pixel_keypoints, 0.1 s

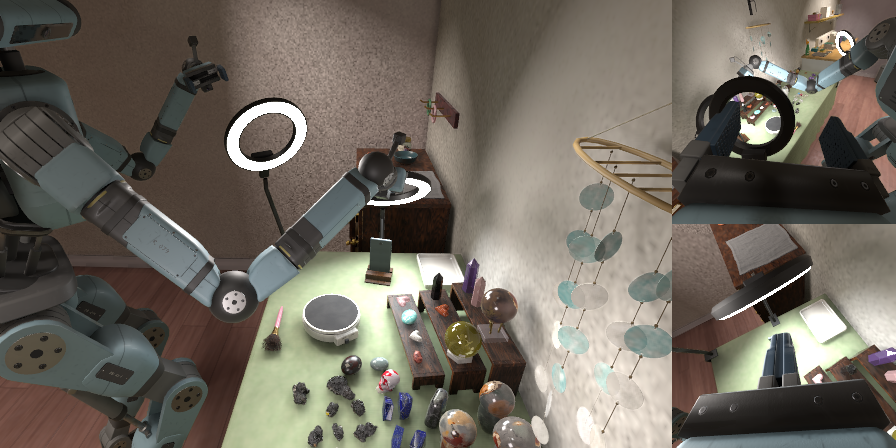R 143 -102 1020, 32 10 94, 92 18 -34, 0. L -390 -439 1199, 51 47 -72, -83 46 -30, 94. Camera 785, -1 -88 -48

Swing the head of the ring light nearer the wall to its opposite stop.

R550429547555444542562446542 L362274500
